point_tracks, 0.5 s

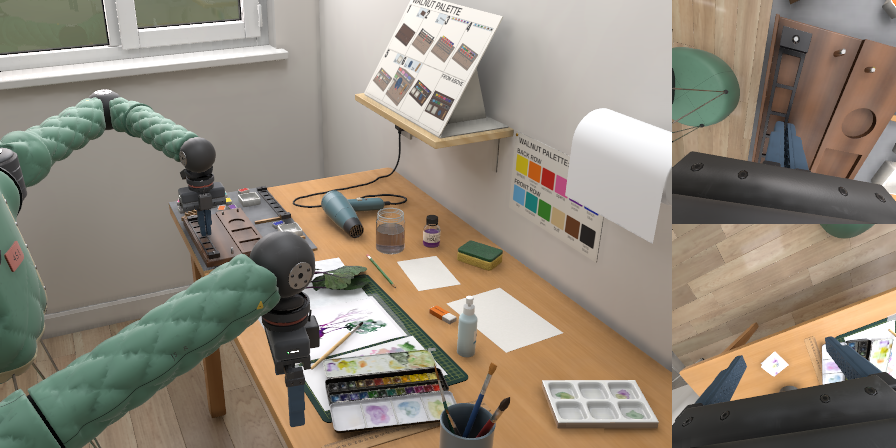R -68 241 1052, 2 90 43, -24 -41 88, 110. L -339 17 1892, 2 90 43, 92 -18 34, 3. Base. Camera 857, -2 -90 -43
0: (284.2, 319.5, 1.000)
1: (296.6, 418.7, 0.994)
2: (280.3, 363.4, 1.109)
10: (200.2, 186.7, 1.840)
11: (209.1, 228.5, 1.896)
12: (200.4, 230.2, 1.888)
base: (0.000, 0.000, 0.000)

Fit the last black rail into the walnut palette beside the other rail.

0: (284.4, 319.4, 1.000)
1: (296.8, 418.6, 0.995)
2: (280.4, 363.3, 1.109)
10: (200.2, 184.5, 1.838)
11: (211.9, 225.9, 1.896)
12: (197.5, 228.6, 1.883)
